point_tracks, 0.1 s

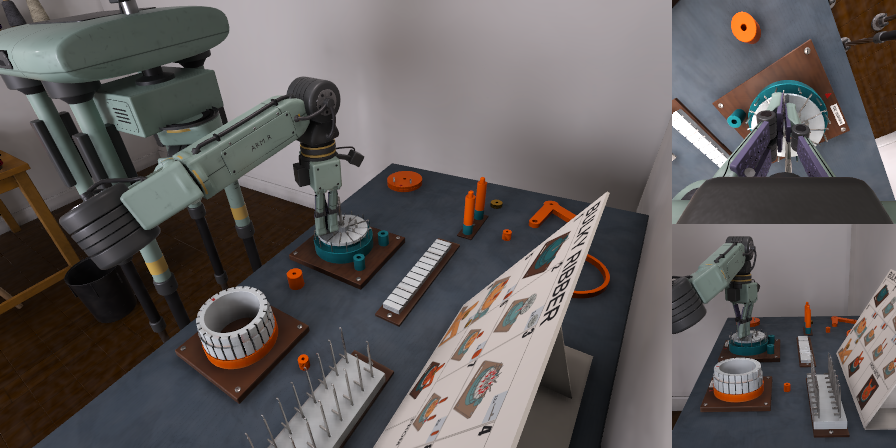R -21 0 785, 7 85 52, -37 -47 80, 1. Base. Camera 516, -11 -82 -55
0: (319.2, 167.7, 0.722)
1: (326.5, 225.6, 0.776)
2: (322.9, 220.7, 0.793)
base: (0.000, 0.000, 0.000)

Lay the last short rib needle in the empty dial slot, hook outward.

0: (316.1, 165.5, 0.736)
1: (325.4, 224.3, 0.781)
2: (322.0, 220.5, 0.798)
